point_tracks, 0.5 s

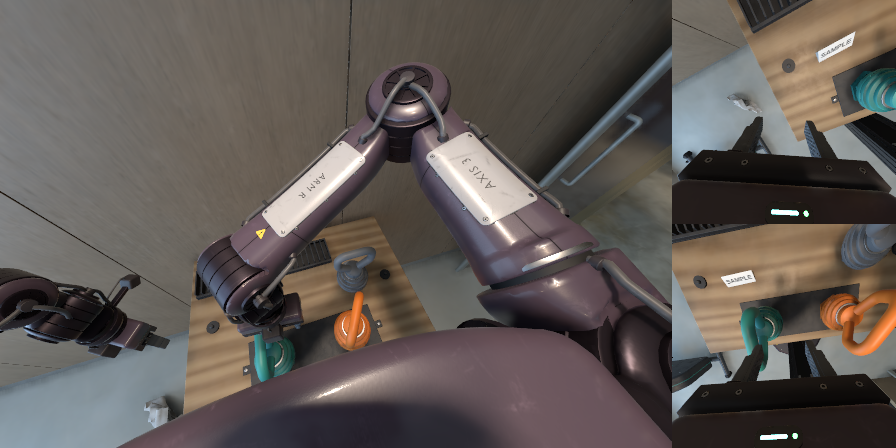R -122 228 499, -1 60 80, 97 -19 15, 60. L -441 275 531, 0 61 80, 98 17 -13, 60. Base. Camera 818, 0 -60 -80
0: (267.8, 309.6, 0.403)
1: (262.2, 330.2, 0.493)
2: (298.2, 321.1, 0.505)
10: (108.6, 326.9, 0.436)
11: (164.0, 342.8, 0.526)
12: (134.6, 335.0, 0.536)
base: (0.000, 0.000, 0.000)

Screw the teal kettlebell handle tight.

0: (329.3, 277.4, 0.440)
1: (314.1, 302.2, 0.530)
2: (346.5, 294.2, 0.541)
10: (108.5, 326.8, 0.436)
11: (163.9, 342.7, 0.526)
12: (134.6, 334.9, 0.536)
